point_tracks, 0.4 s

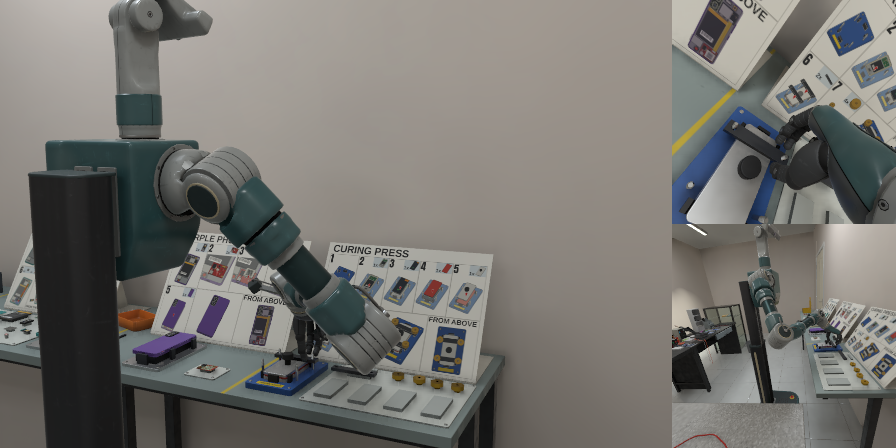R -63 292 1543, 0 98 17, 40 -16 90, 25, tips 15 27 125, 23 67 125, 6 67 126, -10 41 64, -22 40 58. Base. Camera 561, 0 -99 -14
0: (307.0, 300.4, 1.522)
1: (303.0, 354.6, 1.523)
2: (311.8, 348.0, 1.563)
3: (0.015, 0.027, 0.125)
4: (0.023, 0.067, 0.125)
5: (0.006, 0.067, 0.126)
6: (-0.010, 0.041, 0.064)
7: (-0.022, 0.040, 0.058)
base: (0.000, 0.000, 0.000)

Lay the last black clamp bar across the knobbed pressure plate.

0: (329.2, 288.3, 1.506)
1: (325.1, 343.2, 1.505)
2: (333.7, 337.0, 1.546)
3: (0.015, 0.026, 0.125)
5: (0.006, 0.066, 0.126)
6: (-0.010, 0.041, 0.066)
7: (-0.021, 0.039, 0.059)
